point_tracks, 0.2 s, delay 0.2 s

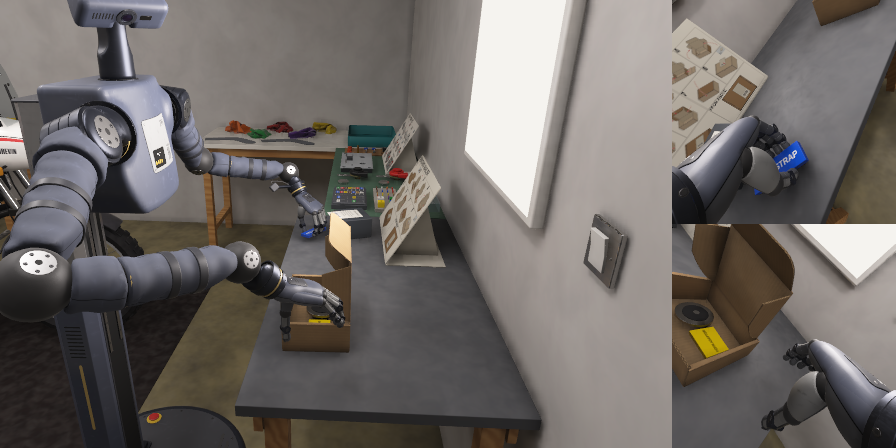R -51 204 962, 15 89 43, 90 -30 31, 88, tips 15 -5 124, 21 98 125, 4 98 125, -13 99 122, -28 98 106. L -94 26 1707, -1 93 37, -82 -22 53, 30, tips 16 -24 124, 21 -70 125, 4 -70 125, -12 -69 122, -28 -67 109. Base. Camera 1487, 2 -93 -37
0: (299.1, 274.2, 0.910)
1: (284.5, 334.7, 0.945)
2: (334.1, 315.0, 0.978)
3: (0.015, -0.005, 0.124)
4: (0.021, 0.098, 0.125)
5: (0.004, 0.098, 0.125)
6: (-0.013, 0.099, 0.122)
7: (-0.028, 0.098, 0.106)
10: (308.5, 198.3, 1.662)
11: (303.2, 228.6, 1.720)
12: (314.4, 231.8, 1.693)
13: (0.016, -0.024, 0.124)
14: (0.021, -0.070, 0.125)
15: (0.004, -0.070, 0.125)
16: (-0.012, -0.069, 0.122)
17: (-0.028, -0.067, 0.109)
base: (0.000, 0.000, 0.000)

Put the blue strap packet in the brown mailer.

0: (299.0, 274.2, 0.910)
1: (284.3, 334.7, 0.944)
2: (334.0, 315.0, 0.978)
4: (0.021, 0.099, 0.125)
5: (0.004, 0.099, 0.125)
10: (304.0, 179.9, 1.607)
11: (303.1, 213.3, 1.655)
12: (311.2, 214.6, 1.635)
13: (0.016, -0.037, 0.121)
14: (0.021, -0.062, 0.123)
15: (0.004, -0.066, 0.124)
16: (-0.012, -0.066, 0.122)
17: (-0.028, -0.066, 0.109)
